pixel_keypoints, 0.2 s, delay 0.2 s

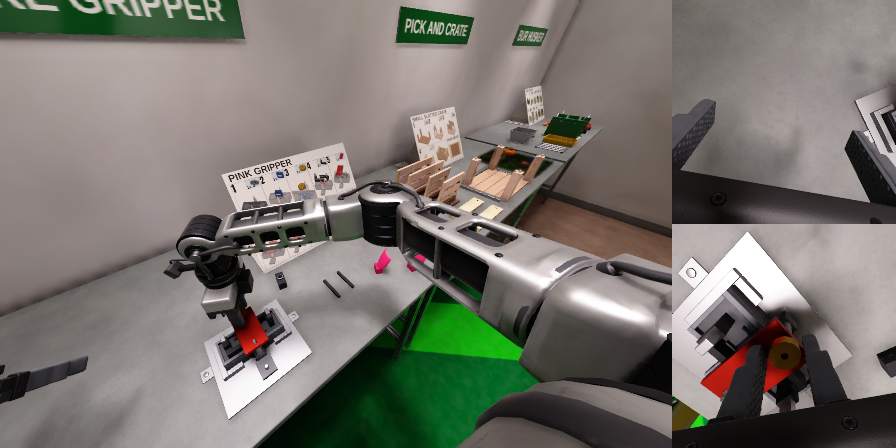R -206 188 480, 0 79 61, -18 -60 78, 31. L -426 203 310, -6 28 96, 100 -6 7, 110. Base. Camera 526, 0 -79 -61

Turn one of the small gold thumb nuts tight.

R386575501412637521395621481 L089787500 B500500500
